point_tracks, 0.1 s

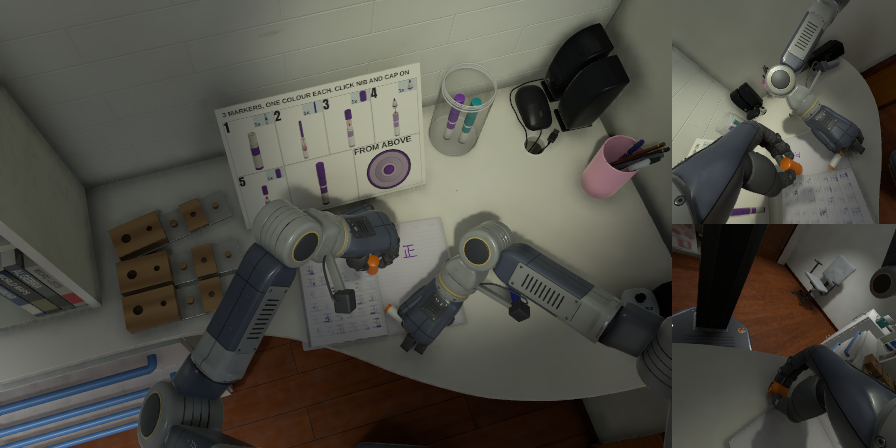R 155 196 1122, -1 39 92, -71 64 -28, 13, tips 15 32 124, 24 60 125, 6 61 125, -10 42 56, -22 42 51. L 56 57 992, 4 40 92, -89 42 -14, 11, tips 15 -33 125, 24 -59 126, 6 -59 125, -10 -43 56, -22 -41 51. Base. Camera 1132, 1 -39 -92
0: (434.0, 317.4, 1.012)
1: (429.7, 328.3, 1.127)
2: (417.1, 341.3, 1.118)
3: (0.015, 0.032, 0.124)
4: (0.024, 0.060, 0.125)
5: (0.006, 0.061, 0.125)
6: (-0.010, 0.042, 0.056)
7: (-0.022, 0.042, 0.051)
10: (372.4, 230.1, 0.882)
11: (362.6, 264.3, 0.990)
12: (380.1, 255.8, 0.994)
13: (0.015, -0.033, 0.125)
14: (0.024, -0.059, 0.126)
15: (0.006, -0.059, 0.125)
16: (-0.010, -0.043, 0.056)
17: (-0.022, -0.041, 0.051)
base: (0.000, 0.000, 0.000)

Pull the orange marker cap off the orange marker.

0: (431.9, 319.6, 1.009)
1: (426.4, 334.6, 1.122)
2: (417.5, 341.5, 1.116)
3: (0.016, 0.045, 0.121)
4: (0.023, 0.054, 0.124)
5: (0.006, 0.056, 0.123)
6: (-0.011, 0.043, 0.056)
7: (-0.021, 0.042, 0.051)
10: (372.3, 230.1, 0.882)
11: (365.6, 262.8, 0.990)
12: (377.0, 257.3, 0.993)
13: (0.016, -0.045, 0.121)
14: (0.022, -0.049, 0.122)
15: (0.006, -0.056, 0.124)
16: (-0.011, -0.043, 0.056)
